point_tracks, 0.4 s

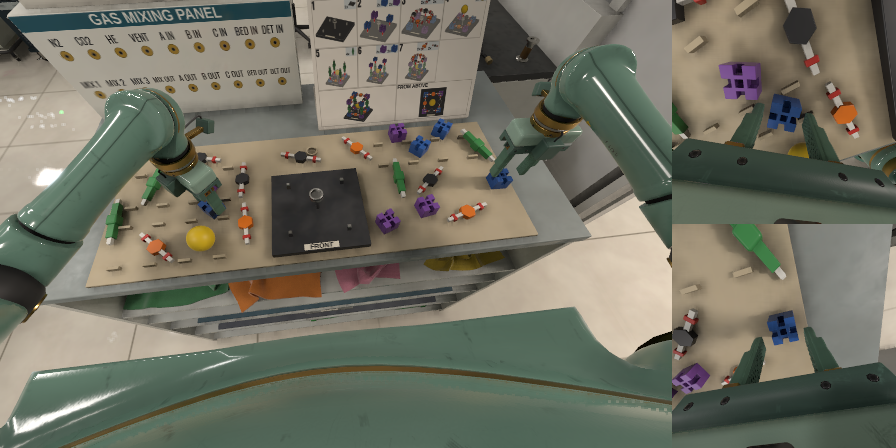R 378 -119 573, 1 48 88, 100 -8 3, 51. L -269 -48 556, -1 48 87, 82 50 -27, 51. Base. Camera 1388, 0 -48 -88
0: (547.1, 123.8, 0.467)
1: (492.5, 169.4, 0.572)
2: (524.1, 167.1, 0.574)
10: (178.7, 161.3, 0.451)
11: (219.6, 208.5, 0.547)
12: (196.5, 192.6, 0.566)
base: (0.000, 0.000, 0.000)

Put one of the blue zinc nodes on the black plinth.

0: (547.1, 123.8, 0.467)
1: (492.5, 169.3, 0.572)
2: (524.1, 167.1, 0.574)
10: (181.7, 165.5, 0.460)
11: (214.8, 206.7, 0.561)
12: (204.9, 199.8, 0.569)
